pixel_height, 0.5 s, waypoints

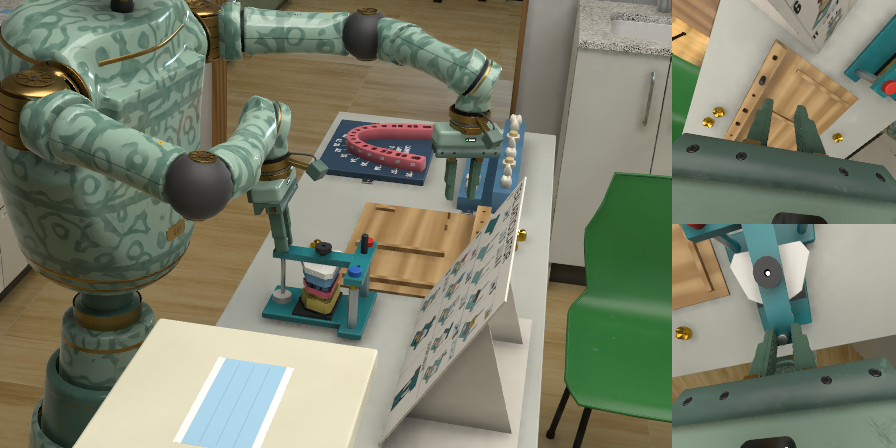R -50 845 1666, 17 98 -4, -21 0 -98, 19. L 249 784 1760, -2 100 1, -99 -1 -14, 27. Base. Camera 974, 2 44 90, 100 -4 0

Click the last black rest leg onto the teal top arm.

R283240129 L474244079499510498500
